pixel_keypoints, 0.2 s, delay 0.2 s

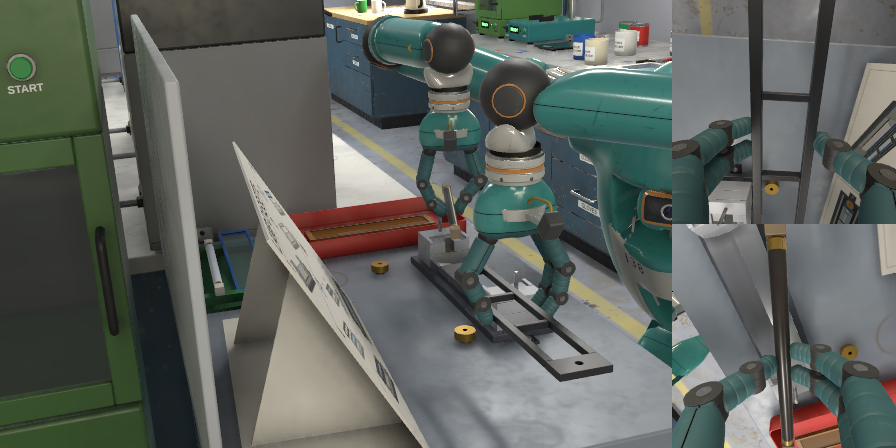R 174 -30 1269, 5 95 32, -100 3 8, 8, tips 0 -13 145, 12 12 146, -12 12 146. L 195 91 915, 6 95 32, -96 14 -23, 50, tips 0 33 145, 12 -34 146, -12 -34 146. Base. Camera 1334, -6 -95 -32

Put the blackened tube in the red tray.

R576352567583461563572459570t500512495i500491497m500490496 L676466500652627501698616498t500472491i500523494m500523494 B500500500
